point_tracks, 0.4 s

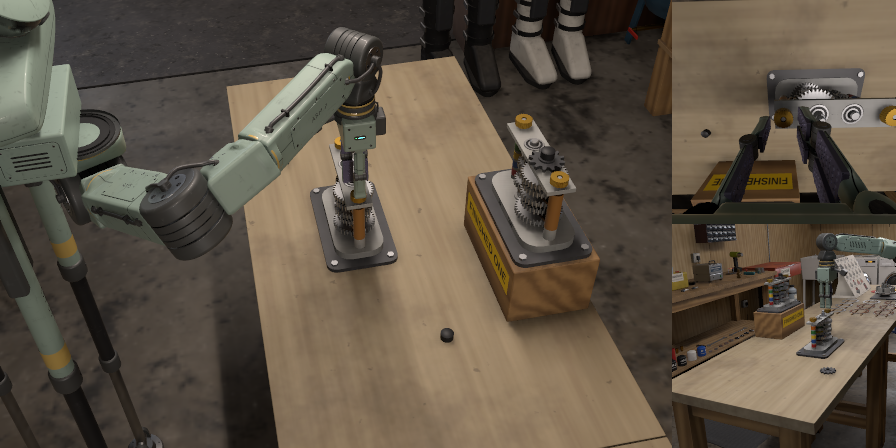R 37 -75 1380, 4 73 68, -15 -66 73, 34. Base. Camera 1054, -4 -74 -68
0: (354.6, 121.7, 1.299)
1: (359.2, 189.3, 1.360)
2: (353.8, 169.5, 1.400)
base: (0.000, 0.000, 0.000)

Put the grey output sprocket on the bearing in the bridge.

0: (338.7, 95.0, 1.313)
1: (349.3, 169.0, 1.362)
2: (333.8, 138.7, 1.426)
